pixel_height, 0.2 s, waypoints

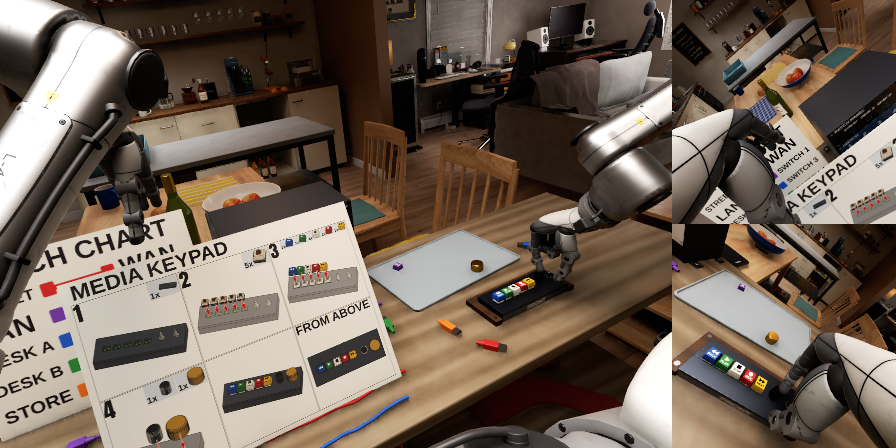R 351 455 636, 0 100 0, -38 0 93, 12, tips 15 31 134, 16 71 136, 7 47 80, -11 43 71. L -276 183 474, 0 100 0, 35 0 -94, 104, tips 9 10 133, 25 -112 135, 7 -113 135, -11 -113 131. Base. Camera 516, -5 43 90, 99 13 0

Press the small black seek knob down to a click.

R547275049500500500499t500500500i500499499m500500500r500501499 L145214333 B500500500
